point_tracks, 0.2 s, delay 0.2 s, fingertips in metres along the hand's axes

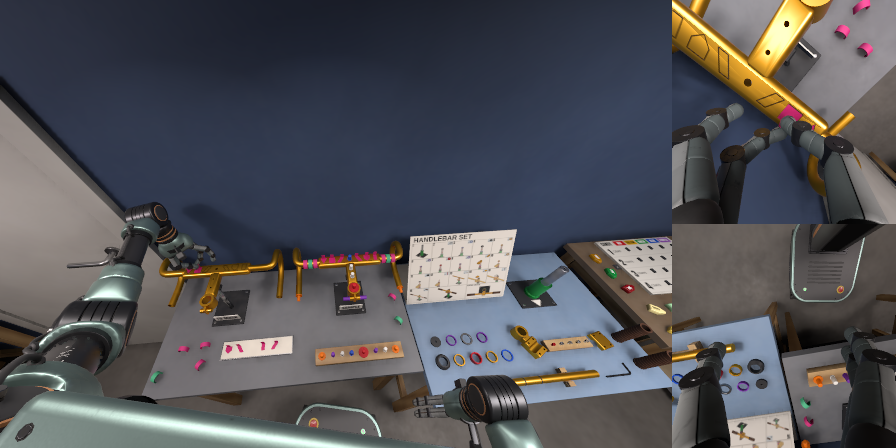R 285 479 578, -2 69 72, -100 -5 2, 126, tips 0 -75 146, 12 74 147, -12 74 147. L -485 143 779, 14 70 70, -76 53 -38, 15, tips 0 5 144, 12 -52 147, -12 -3 142. Base. Head 6 47. Camera 1693, 0 -68 -73
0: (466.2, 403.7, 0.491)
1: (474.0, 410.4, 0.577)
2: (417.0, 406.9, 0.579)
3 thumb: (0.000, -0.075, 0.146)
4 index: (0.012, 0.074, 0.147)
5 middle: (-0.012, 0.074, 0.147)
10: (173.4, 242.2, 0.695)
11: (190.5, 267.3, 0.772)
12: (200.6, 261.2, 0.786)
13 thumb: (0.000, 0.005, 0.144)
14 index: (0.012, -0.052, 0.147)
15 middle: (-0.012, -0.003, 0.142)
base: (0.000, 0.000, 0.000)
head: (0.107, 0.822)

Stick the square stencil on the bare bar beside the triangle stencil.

0: (466.1, 403.6, 0.491)
1: (473.9, 410.4, 0.577)
2: (416.9, 406.9, 0.579)
10: (173.4, 242.3, 0.695)
11: (188.9, 268.3, 0.770)
12: (202.0, 260.4, 0.788)
13 thumb: (0.000, 0.013, 0.146)
14 index: (0.012, -0.053, 0.147)
15 middle: (-0.012, -0.009, 0.145)
